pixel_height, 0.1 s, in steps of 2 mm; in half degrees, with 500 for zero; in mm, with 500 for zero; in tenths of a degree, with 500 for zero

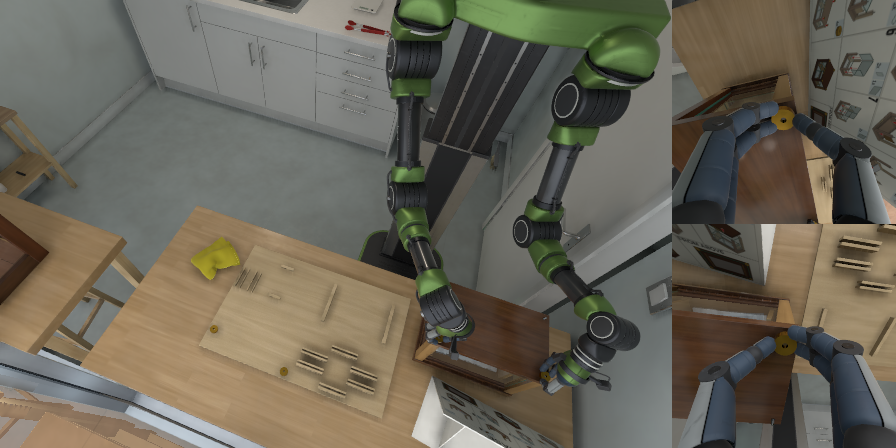R 351 972 272, -1 100 0, -99 -1 12, 16, tips 0 -17 144, 12 13 145, -12 18 148. L 625 972 176, 1 100 0, -61 1 -79, 15, tips 0 18 143, 12 -14 145, -12 -14 145. Base. Camera 2038, 5 83 55, 100 -6 0

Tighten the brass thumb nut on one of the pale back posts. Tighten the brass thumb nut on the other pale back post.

R439336533500545499485t500518493i500490495m500477490 L546375534500544501485t500479490i500518492m500519491 B500500500
